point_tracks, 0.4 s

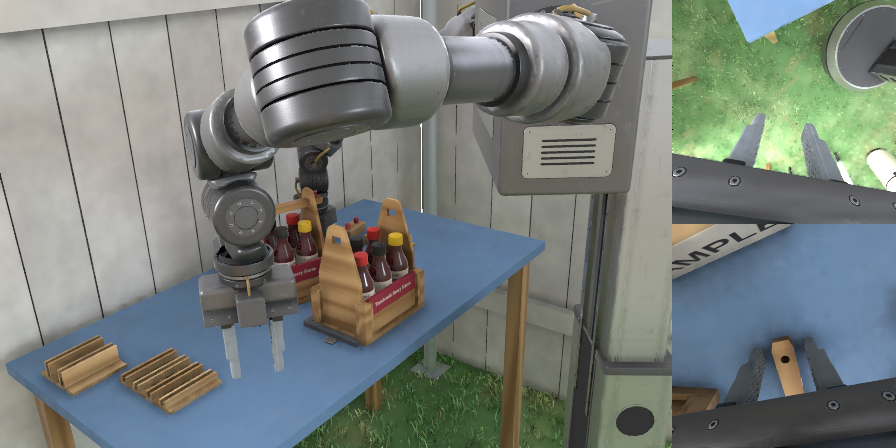R -46 75 1782, 6 93 37, 66 -32 68, 45. L -99 174 820, 6 93 37, 97 -13 18, 42. Base. Camera 741, -5 -93 -37
0: (314.9, 209.2, 1.737)
1: (309.9, 254.6, 1.760)
2: (326.0, 246.4, 1.804)
10: (245.2, 276.0, 0.775)
11: (280.3, 357.7, 0.825)
12: (230.9, 366.3, 0.814)
base: (0.000, 0.000, 0.000)

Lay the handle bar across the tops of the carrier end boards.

0: (315.3, 209.3, 1.737)
1: (314.9, 252.1, 1.774)
2: (321.2, 248.9, 1.791)
10: (245.4, 275.8, 0.775)
11: (280.5, 357.6, 0.825)
12: (231.1, 366.1, 0.814)
